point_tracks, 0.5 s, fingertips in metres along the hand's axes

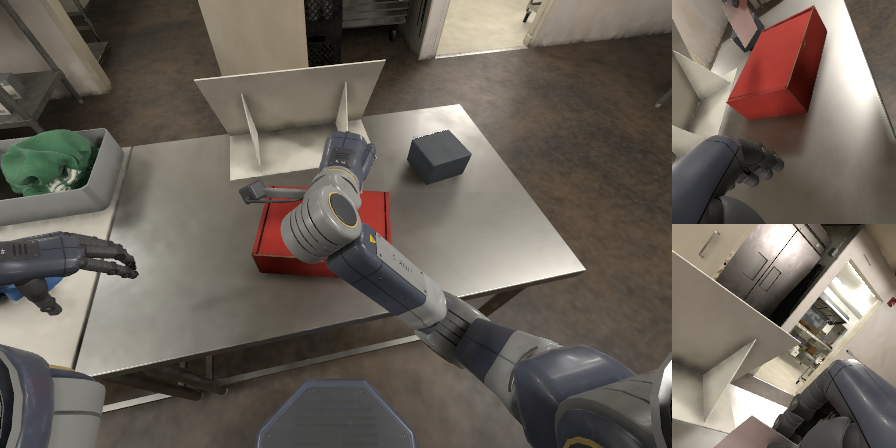R 11 -101 537, 11 6 99, 17 -98 4, 0, tips 15 40 124, 20 50 125, 4 51 125, -12 47 121, -27 49 110. L -394 106 481, 0 57 82, -82 47 -32, 96, tips 15 11 123, 21 -104 124, 4 -104 126, -12 -104 122, -28 -103 103. Base. Head 0 55. Camera 605, 0 -57 -82
0: (333.6, 146.7, 0.418)
1: (340.1, 172.8, 0.537)
2: (342.0, 162.0, 0.537)
3 thumb: (0.015, 0.040, 0.124)
4 index: (0.020, 0.050, 0.125)
5 middle: (0.004, 0.051, 0.125)
6 ring: (-0.012, 0.047, 0.121)
7 little: (-0.027, 0.049, 0.110)
10: (29.5, 251.9, 0.382)
11: (52.0, 308.4, 0.462)
12: (129.7, 269.4, 0.500)
13 thumb: (0.015, 0.011, 0.123)
14 index: (0.021, -0.104, 0.124)
15 middle: (0.004, -0.104, 0.126)
16 ring: (-0.012, -0.104, 0.122)
17 little: (-0.028, -0.103, 0.103)
base: (0.000, 0.000, 0.000)
head: (0.001, 0.961)

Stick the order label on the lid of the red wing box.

0: (334.9, 146.7, 0.418)
1: (341.0, 172.9, 0.536)
2: (342.9, 162.1, 0.537)
3 thumb: (0.018, 0.053, 0.120)
4 index: (0.019, 0.039, 0.121)
5 middle: (0.004, 0.046, 0.123)
10: (30.1, 251.9, 0.382)
11: (52.4, 308.5, 0.461)
12: (130.2, 269.5, 0.499)
13 thumb: (0.015, 0.010, 0.124)
14 index: (0.021, -0.105, 0.125)
15 middle: (0.004, -0.104, 0.125)
16 ring: (-0.012, -0.105, 0.122)
17 little: (-0.028, -0.104, 0.103)
base: (0.001, 0.009, -0.009)
